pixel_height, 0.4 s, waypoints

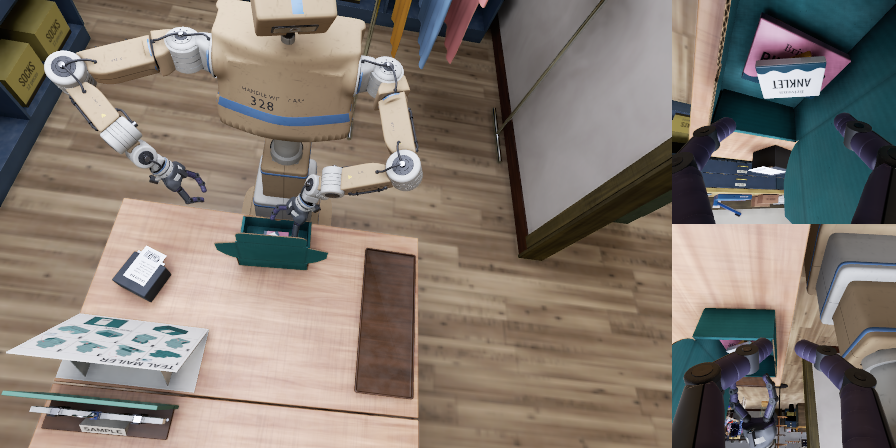R -296 1132 616, 53 85 -2, 6 -1 100, 19, tips 0 -18 146, 0 17 147. L -39 1177 523, -48 84 -24, 44 0 -90, 88, tips 0 53 146, 0 -52 147. Base. Camera 1303, 11 90 42, 99 -13 0

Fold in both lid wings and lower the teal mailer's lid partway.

R205214230500499488501t500500499i500500500 L323227212499543508499t500500500i500500499 B500500500
